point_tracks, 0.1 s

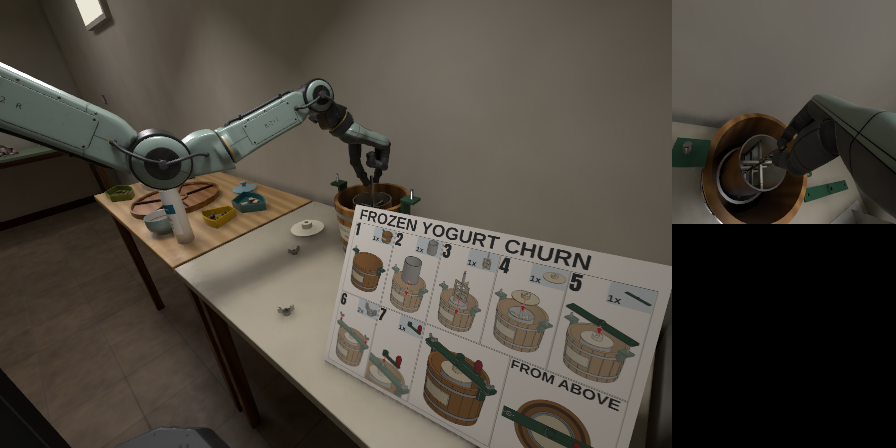R 97 -123 847, 15 88 46, 94 -27 21, 2, tips 21 40 149, 23 69 150, 8 54 75, -13 52 67. Base. Camera 505, -10 -88 -46
0: (366.0, 132.8, 0.792)
1: (367.1, 178.5, 0.845)
2: (374.5, 176.5, 0.849)
3: (0.021, 0.040, 0.149)
4: (0.023, 0.069, 0.150)
5: (0.008, 0.054, 0.075)
6: (-0.013, 0.052, 0.067)
base: (0.000, 0.000, 0.000)

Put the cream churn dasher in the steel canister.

0: (360.6, 117.5, 0.779)
1: (362.4, 164.8, 0.832)
2: (370.7, 162.5, 0.837)
3: (0.021, 0.038, 0.149)
4: (0.022, 0.072, 0.150)
6: (-0.013, 0.052, 0.068)
